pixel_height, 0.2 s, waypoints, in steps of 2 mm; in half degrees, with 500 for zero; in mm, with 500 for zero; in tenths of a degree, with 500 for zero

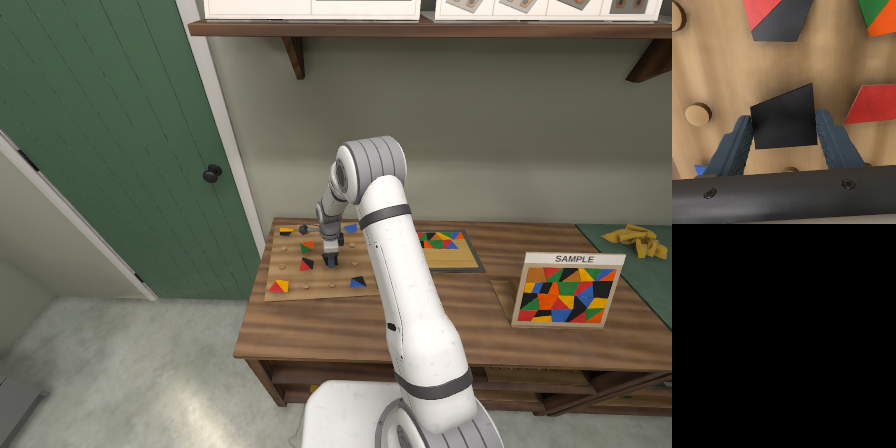R -19 736 582, 0 100 0, -8 0 100, 54. Base. Camera 1568, 0 70 72, 100 0 0

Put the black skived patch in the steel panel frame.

R334256416500500500496 B500500500
